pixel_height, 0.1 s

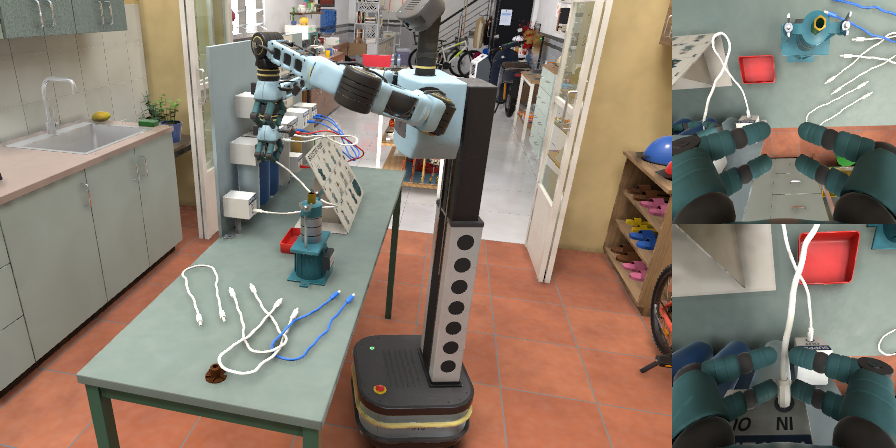R -203 487 1605, 0 100 0, -23 0 -97, 9, tips 19 -13 107, 19 12 107, -19 14 107, -19 -14 108. L -175 324 1391, -1 100 0, -25 0 -97, 23, tips 19 20 109, 19 -19 109, -19 -19 109, -19 19 109. Base. Camera 722, 1 40 92, 100 -3 0

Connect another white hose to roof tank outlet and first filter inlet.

R269163236500500499515t500494502i500508502m500506503r500495501 L269128399500500500501t500500500i500500500m500500500r500500500
